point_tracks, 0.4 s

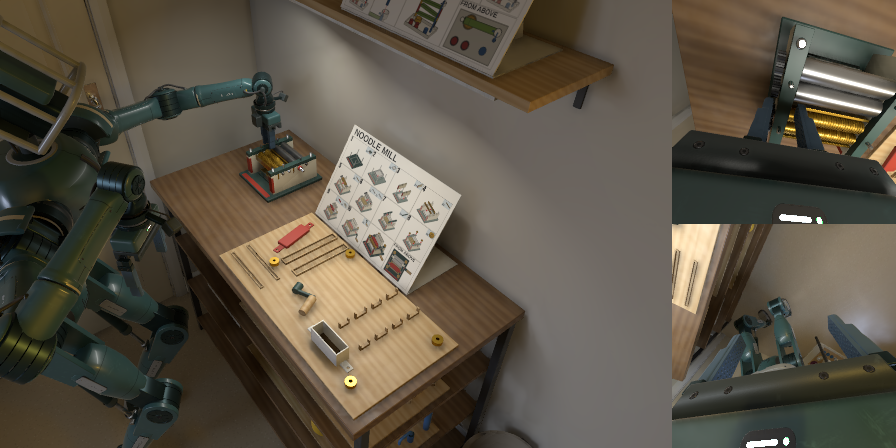R -365 85 1034, 0 76 66, -13 65 -75, 110. L -224 -273 1766, 2 76 65, 59 51 -62, 30. Base. Camera 1854, 0 -76 -65
0: (133.2, 219.9, 0.956)
1: (160.8, 244.0, 1.083)
2: (134.7, 291.3, 0.985)
10: (264.3, 109.0, 1.688)
11: (271.8, 144.5, 1.750)
12: (264.2, 138.3, 1.781)
base: (0.000, 0.000, 0.000)

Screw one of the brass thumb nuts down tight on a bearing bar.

0: (133.1, 219.9, 0.956)
1: (160.8, 243.9, 1.083)
2: (134.7, 291.3, 0.985)
10: (263.3, 102.9, 1.644)
11: (271.0, 139.6, 1.706)
12: (263.4, 133.2, 1.737)
